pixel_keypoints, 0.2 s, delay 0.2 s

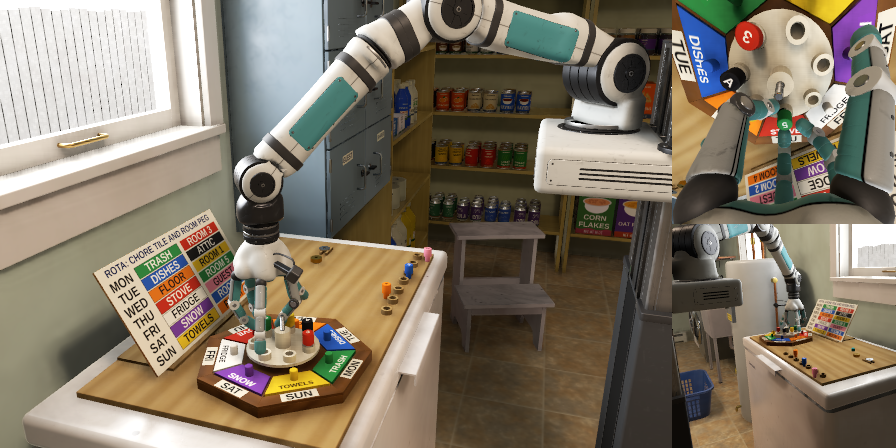R -121 166 1031, 1 95 32, -96 -8 28, 30, tips 0 -23 147, 99 -32 140, 14 19 146, -13 19 147, -101 -33 139. Base. Camera 568, -1 -95 -32

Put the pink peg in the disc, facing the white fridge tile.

R426540498444637498415632499t500499500i512496490m501501500r499501500l491497492
